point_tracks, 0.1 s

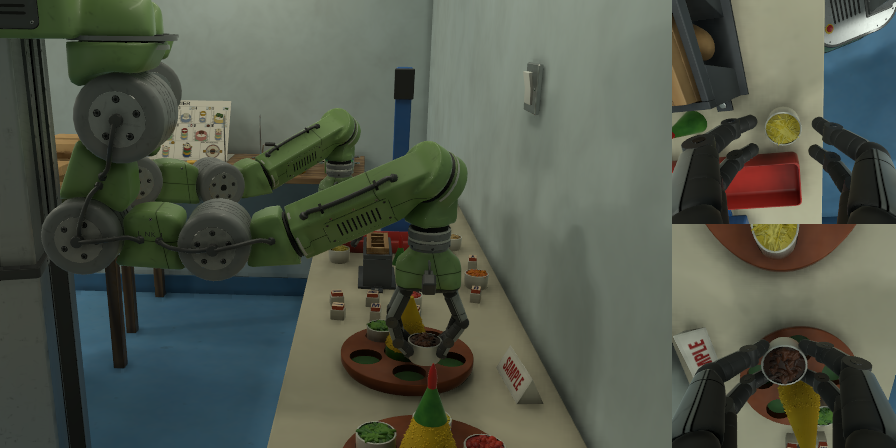R 131 175 982, 0 96 28, -100 -3 9, 31, tips 19 -23 146, 18 24 146, -18 24 146, -18 -23 146. L 7 32 1549, -1 96 28, -99 -5 16, 60, tips 18 38 146, 18 -38 146, -18 -38 146, -18 38 146. Base. Camera 514, 1 -96 -28
0: (427.2, 265.1, 0.949)
1: (441.5, 342.9, 0.980)
2: (406.7, 341.4, 0.984)
3: (0.019, -0.023, 0.146)
4: (0.018, 0.024, 0.146)
5: (-0.018, 0.024, 0.146)
6: (-0.018, -0.023, 0.146)
10: (338.2, 186.4, 1.516)
11: (320.8, 236.0, 1.555)
12: (355.0, 237.9, 1.543)
13: (0.018, 0.038, 0.146)
14: (0.018, -0.038, 0.146)
15: (-0.018, -0.038, 0.146)
16: (-0.018, 0.038, 0.146)
base: (0.000, 0.000, 0.000)

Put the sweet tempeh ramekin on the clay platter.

0: (414.6, 271.7, 0.965)
1: (423.1, 348.0, 0.996)
2: (399.0, 346.8, 0.999)
3: (0.019, -0.010, 0.142)
4: (0.018, 0.005, 0.140)
5: (-0.018, 0.005, 0.140)
6: (-0.018, -0.005, 0.140)
10: (338.4, 186.5, 1.516)
11: (320.8, 236.1, 1.556)
12: (355.3, 238.0, 1.543)
13: (0.018, 0.039, 0.146)
15: (-0.018, -0.039, 0.146)
